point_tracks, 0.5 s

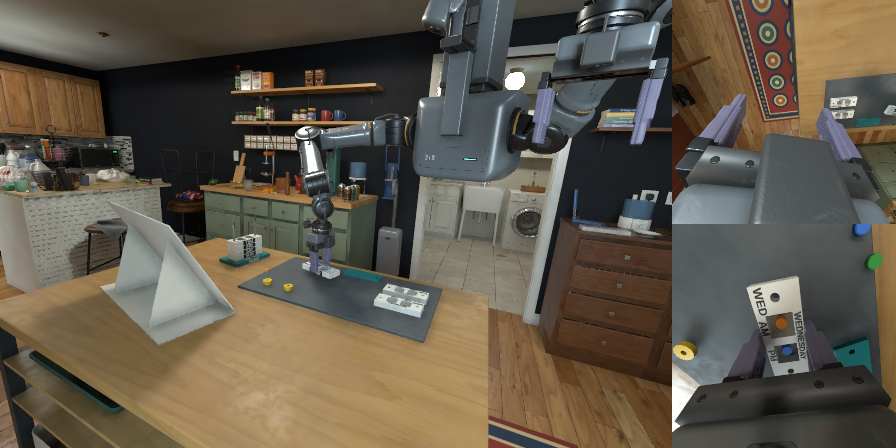R -55 146 1062, -5 97 23, 64 -15 75, 50. L 337 -121 415, -5 97 23, -73 -19 66, 94. Base. Camera 432, 5 -97 -23
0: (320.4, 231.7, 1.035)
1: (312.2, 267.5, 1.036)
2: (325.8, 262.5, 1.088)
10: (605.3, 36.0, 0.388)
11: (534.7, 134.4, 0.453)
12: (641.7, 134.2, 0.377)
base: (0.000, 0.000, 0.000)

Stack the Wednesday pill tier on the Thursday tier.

0: (298.7, 211.2, 1.057)
1: (294.0, 246.7, 1.056)
2: (301.7, 242.2, 1.112)
10: (605.0, 36.2, 0.388)
11: (534.5, 134.4, 0.453)
12: (641.3, 134.3, 0.378)
